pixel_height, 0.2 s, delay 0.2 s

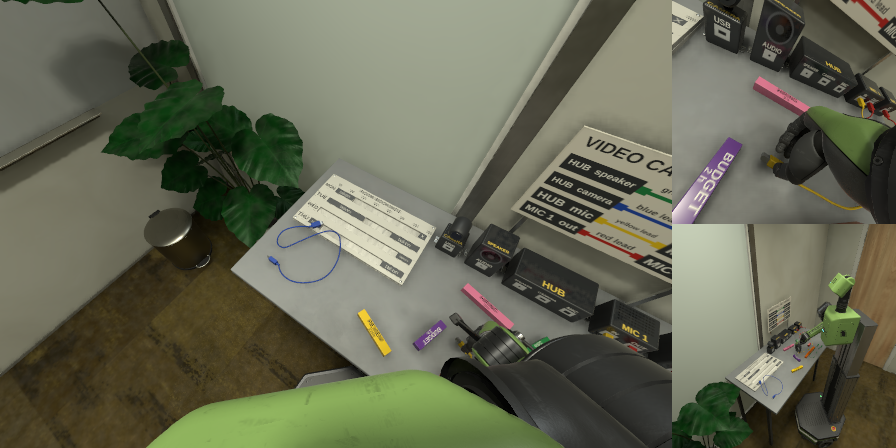R 328 743 125, -17 98 -11, 82 20 53, 15, tips 15 32 124, 24 62 125, 6 62 125, -10 40 67. Base. Head -9 57. Camera 760, 0 84 54, 100 0 0

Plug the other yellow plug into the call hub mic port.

R466346011499500501499t500501501r500500500 B500500500 E501500
